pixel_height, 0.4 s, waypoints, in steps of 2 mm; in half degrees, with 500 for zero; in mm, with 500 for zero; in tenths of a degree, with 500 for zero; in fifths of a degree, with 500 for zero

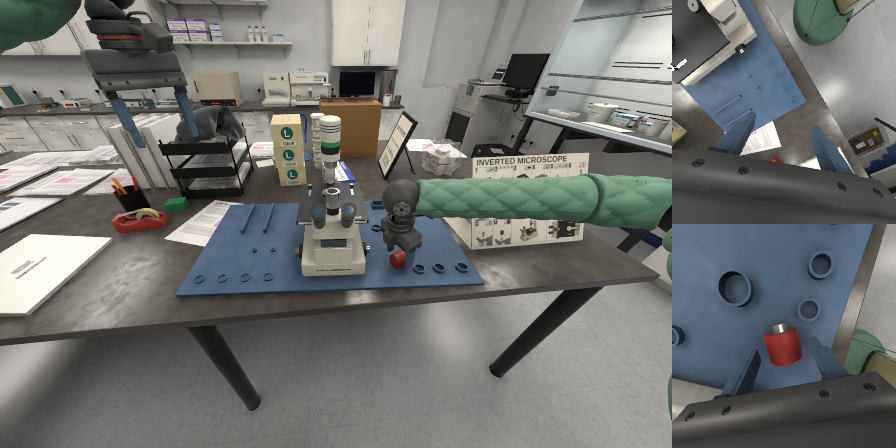R 186 469 471, 16 98 9, 48 0 -88, 68. L -306 114 422, 0 100 0, -67 0 -74, 76. Base. Head -1 36. Camera 1416, 0 60 80, 100 0 0

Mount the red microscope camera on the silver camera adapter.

R398259464500500500460 L166133651 B500500500
